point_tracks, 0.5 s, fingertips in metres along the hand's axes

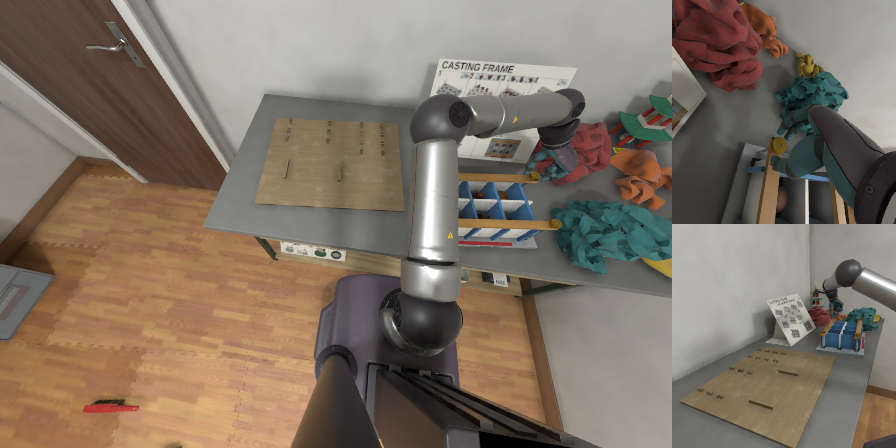R 619 -155 690, -2 44 90, 96 27 -11, 34, tips 15 22 125, 24 72 126, 6 71 126, -10 41 61, -22 40 56. Base. Camera 672, 0 -44 -90
0: (574.1, 142.8, 0.582)
1: (526.7, 170.4, 0.693)
2: (545.5, 174.7, 0.686)
3 thumb: (0.015, 0.022, 0.125)
4 index: (0.024, 0.072, 0.126)
5 middle: (0.006, 0.071, 0.126)
6 ring: (-0.010, 0.041, 0.061)
7 little: (-0.022, 0.040, 0.056)
base: (0.000, 0.000, 0.000)

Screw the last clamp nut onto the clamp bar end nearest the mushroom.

0: (574.3, 141.8, 0.580)
1: (532.8, 176.8, 0.679)
2: (541.1, 167.5, 0.695)
6 ring: (-0.010, 0.040, 0.066)
7 little: (-0.021, 0.039, 0.059)
